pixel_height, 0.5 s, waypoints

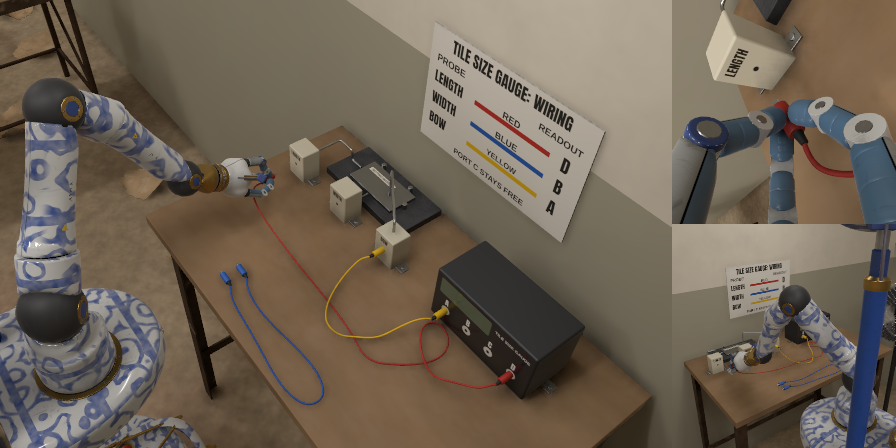R -149 1089 1154, 58 55 60, -40 84 -38, 6, tips 0 -7 145, 13 5 147, -12 5 147. Base. Camera 1166, 1 73 68, 100 -1 0

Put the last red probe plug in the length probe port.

R277168055501519499494t500503499i486497494m514497493 B500500500
